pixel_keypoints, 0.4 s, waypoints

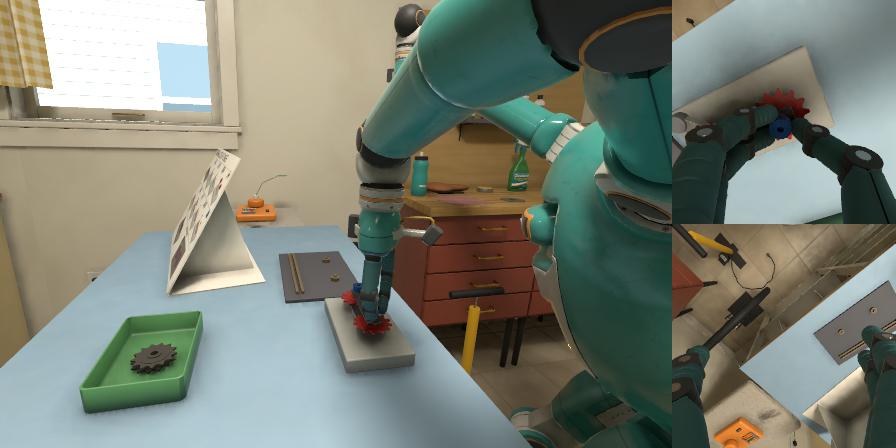R 168 -253 869, -3 97 26, -42 22 -88, 126, tips 0 -75 146, 12 74 147, -12 74 147. L 54 119 497, -4 97 26, -29 23 -93, 11, tips 0 14 147, 12 -14 148, -12 -15 147. Base. Camera 318, 3 -97 -26

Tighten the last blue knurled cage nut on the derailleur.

R568275500 L541502499532624514539617487t500489495i500506497m500509497 B500500500
